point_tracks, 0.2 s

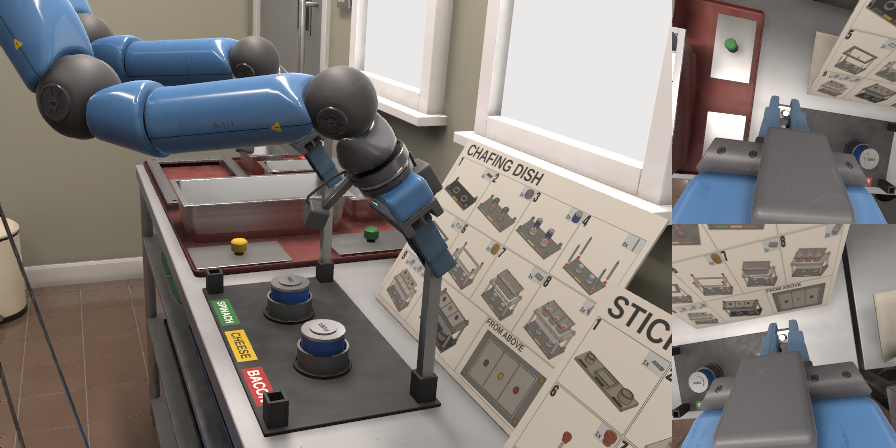R 117 41 821, 50 74 46, 34 32 -89, 15. L -11 -79 1159, 50 74 45, 33 32 -89, 15. Base. Camera 490, 4 -95 -32
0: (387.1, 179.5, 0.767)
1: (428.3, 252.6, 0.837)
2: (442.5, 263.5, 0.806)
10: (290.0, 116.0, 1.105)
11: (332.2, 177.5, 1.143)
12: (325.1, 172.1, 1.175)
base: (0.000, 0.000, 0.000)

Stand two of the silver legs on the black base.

0: (386.9, 181.6, 0.767)
1: (429.9, 255.8, 0.833)
2: (440.7, 264.2, 0.809)
10: (290.0, 116.9, 1.105)
11: (331.5, 177.7, 1.147)
12: (326.0, 173.4, 1.171)
